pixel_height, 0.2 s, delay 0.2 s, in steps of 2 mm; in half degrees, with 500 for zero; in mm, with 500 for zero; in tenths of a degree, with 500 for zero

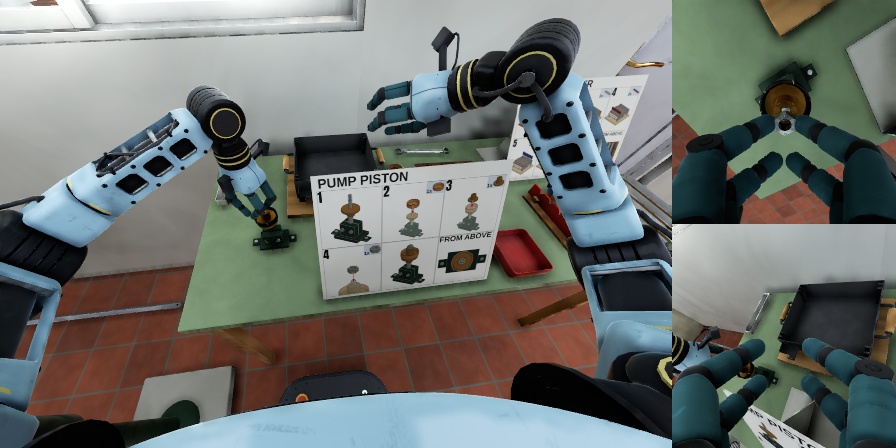R 87 232 420, -63 58 52, 77 44 46, 30, tips 19 -23 131, 19 23 131, -19 23 131, -19 -23 131. L -185 411 354, 0 100 0, 90 0 -43, 13, tips 19 15 130, 19 -14 130, -19 -9 129, -19 9 129. Base. Camera 1373, 0 80 60, 100 0 0

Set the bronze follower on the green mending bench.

R373117571502499495501t500500500i500500500m500500500r500500500 L251205485502499500487t500497499i500505498m500500500r500500500 B500500500
